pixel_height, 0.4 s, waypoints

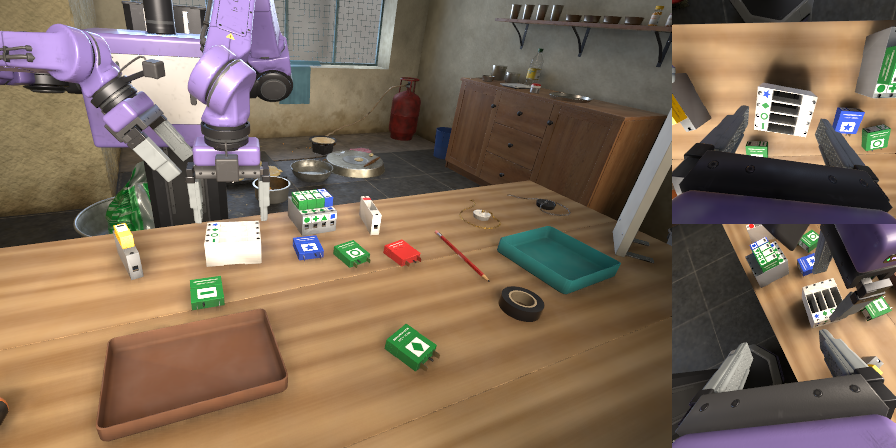R -265 248 656, 61 79 7, 11 0 -99, 94. L -153 299 574, -1 100 7, 98 0 21, 94. Camera 382, 3 47 88, 100 -7 0

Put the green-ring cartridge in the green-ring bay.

R177160135 L232230046500500500500
